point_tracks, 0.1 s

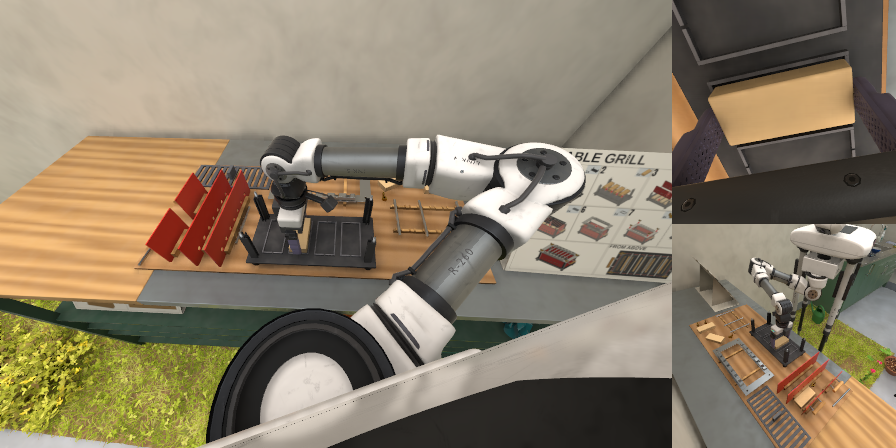R -93 21 578, 0 60 80, -4 80 -60, 98. Base. Head -16 53. Camera 536, 0 -60 -80
0: (291.6, 199.0, 0.482)
1: (301.9, 213.5, 0.613)
2: (295.4, 250.9, 0.542)
base: (0.000, 0.000, 0.000)
head: (-0.280, 0.921)

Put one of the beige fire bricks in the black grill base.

0: (292.0, 200.9, 0.487)
1: (301.9, 216.5, 0.614)
2: (296.1, 250.1, 0.551)
head: (-0.278, 0.920)
